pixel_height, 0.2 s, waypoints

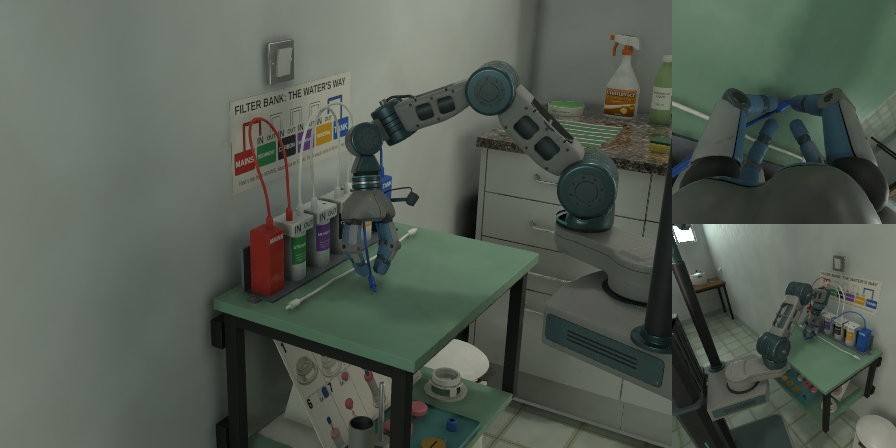R 77 672 1599, 7 95 -30, -58 -21 -79, 31, tips 0 -25 158, 25 0 157, 0 25 158, -25 0 158. Camera 719, 0 34 94, 100 -1 0

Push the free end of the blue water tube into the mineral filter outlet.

R371273032500500501501t500499500i500500500m500500500r500500500
